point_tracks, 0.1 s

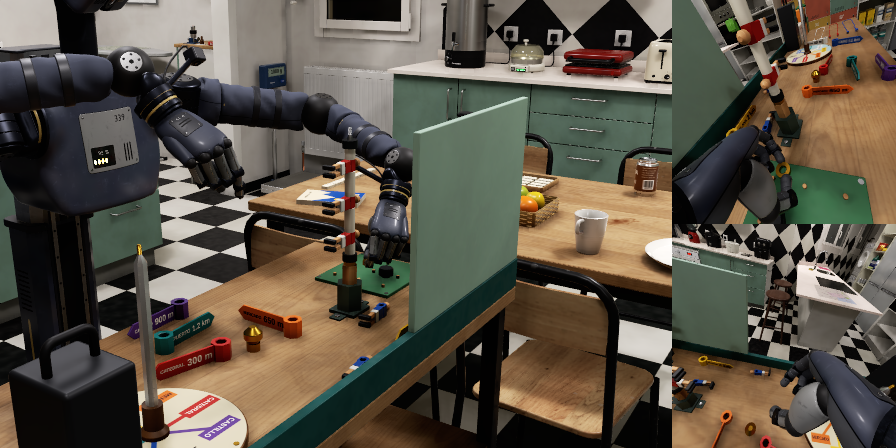R -163 -56 1194, 29 78 55, 69 22 -69, 17, tips 15 24 124, 15 70 125, 7 44 74, -10 40 66, -21 39 60. L 62 83 1564, -31 91 28, 0 -30 95, 8, tips 18 -30 107, 18 -62 108, 7 -44 70, -10 -40 62, -21 -40 56. Base. Camera 600, 0 -95 -30
0: (196.7, 118.3, 1.128)
1: (220.3, 183.9, 1.207)
2: (235.1, 188.5, 1.181)
3: (0.015, 0.024, 0.124)
4: (0.015, 0.070, 0.125)
5: (0.007, 0.044, 0.074)
6: (-0.010, 0.040, 0.066)
7: (-0.021, 0.039, 0.060)
10: (385.7, 209.6, 1.530)
11: (365.8, 262.3, 1.577)
12: (366.4, 267.3, 1.550)
13: (0.018, -0.030, 0.107)
14: (0.018, -0.062, 0.108)
15: (0.007, -0.044, 0.070)
16: (-0.010, -0.040, 0.062)
17: (-0.021, -0.040, 0.056)
base: (0.000, 0.000, 0.000)

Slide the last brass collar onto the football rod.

0: (196.6, 118.4, 1.128)
1: (220.2, 184.0, 1.206)
2: (234.9, 188.5, 1.181)
4: (0.015, 0.069, 0.125)
5: (0.007, 0.043, 0.074)
10: (389.9, 183.5, 1.505)
11: (369.5, 238.5, 1.549)
12: (370.0, 241.8, 1.530)
13: (0.018, -0.035, 0.104)
14: (0.019, -0.055, 0.105)
15: (0.007, -0.044, 0.067)
16: (-0.010, -0.040, 0.059)
17: (-0.021, -0.040, 0.054)
